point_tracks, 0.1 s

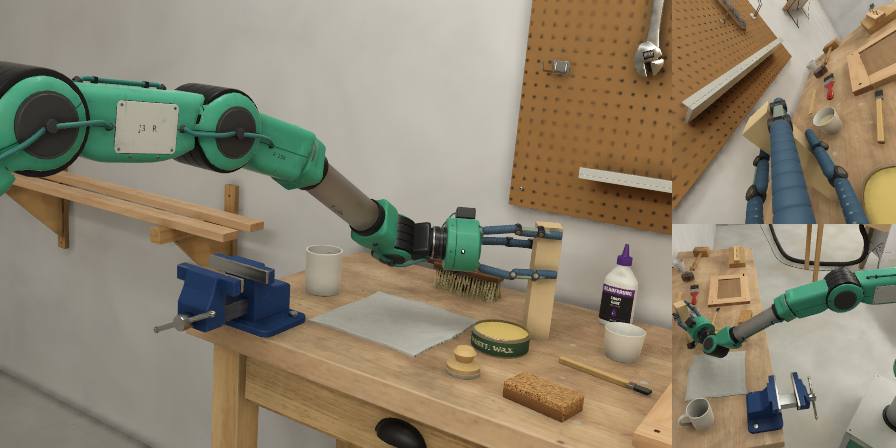R 404 53 1485, 100 8 -5, -7 24 -97, 72. Camera 562, 6 -97 -24
0: (485.2, 245.8, 1.492)
1: (544.6, 244.4, 1.529)
2: (553.9, 257.7, 1.441)

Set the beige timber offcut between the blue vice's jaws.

0: (485.2, 246.0, 1.492)
1: (546.6, 247.4, 1.510)
2: (551.8, 254.9, 1.460)
